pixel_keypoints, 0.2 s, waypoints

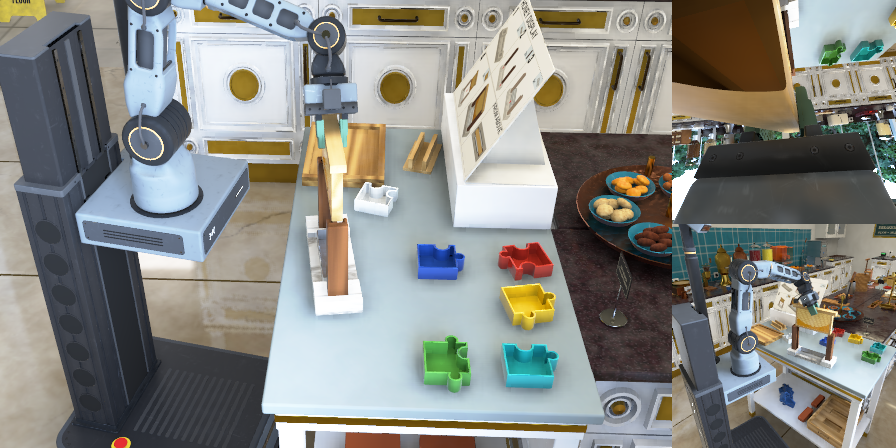R -7 -151 1518, 5 99 9, 100 -5 8, 29. Base. Camera 1909, 0 -82 -58

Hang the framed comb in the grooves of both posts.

R492287504490385505500384504 B500500500
